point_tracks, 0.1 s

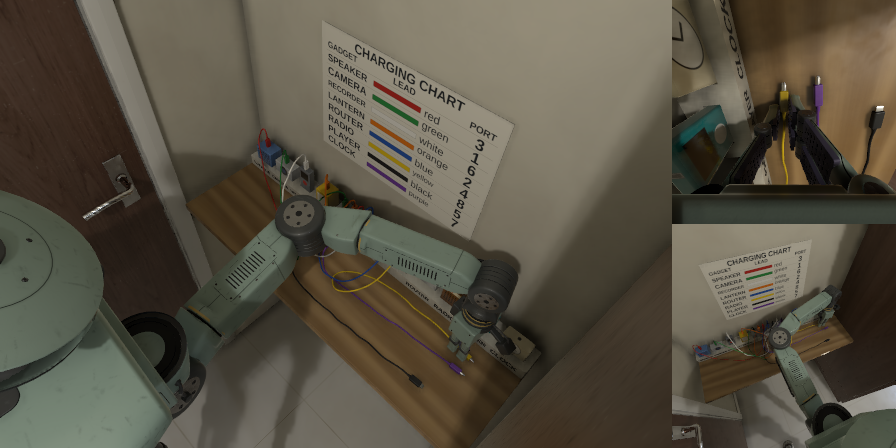R 263 257 1000, -1 62 79, -78 49 -40, 10. Base. Camera 960, 1 -62 -79
0: (474.2, 319.1, 0.906)
1: (465.2, 341.3, 1.006)
2: (455.6, 349.6, 0.995)
base: (0.000, 0.000, 0.000)

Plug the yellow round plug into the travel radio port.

0: (474.2, 319.0, 0.906)
1: (464.7, 341.6, 1.006)
2: (456.1, 349.2, 0.995)
